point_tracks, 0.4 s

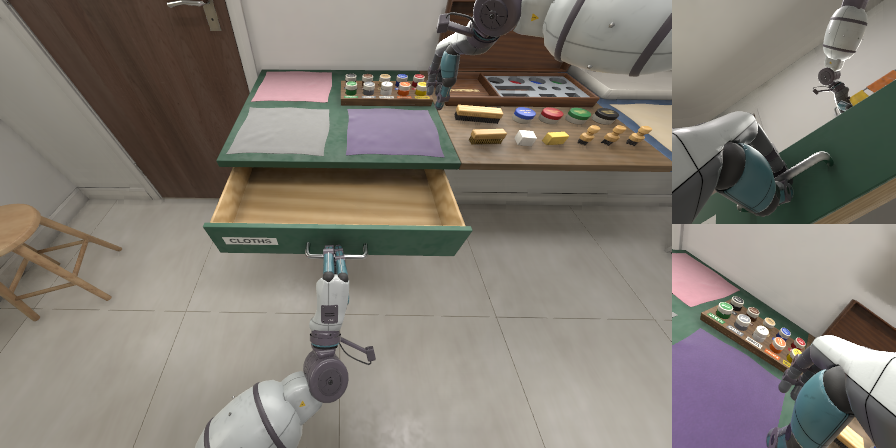R 269 -344 662, -1 59 81, 1 -81 59, 50, tips 21 23 153, 30 93 155, 6 93 155. L 1 72 595, 2 -69 72, 1 72 69, 0, tips 21 -51 152, 26 -65 155, 6 -60 153. Base. Camera 1223, 0 -62 -79
0: (453.9, 40.7, 0.565)
1: (439.2, 100.8, 0.641)
2: (433.3, 87.4, 0.682)
3: (0.021, 0.023, 0.153)
4: (0.030, 0.093, 0.155)
5: (0.006, 0.093, 0.155)
10: (334.6, 298.7, 0.508)
11: (335.4, 255.7, 0.601)
12: (335.4, 250.3, 0.588)
13: (0.021, -0.051, 0.152)
14: (0.026, -0.065, 0.155)
15: (0.006, -0.060, 0.153)
base: (0.000, 0.000, 0.000)

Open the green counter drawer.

0: (454.0, 40.5, 0.564)
1: (439.4, 100.7, 0.641)
2: (433.4, 87.2, 0.682)
10: (334.8, 305.2, 0.499)
11: (335.6, 260.5, 0.593)
12: (335.5, 255.0, 0.578)
13: (0.025, -0.076, 0.142)
14: (0.029, -0.043, 0.146)
15: (0.007, -0.055, 0.150)
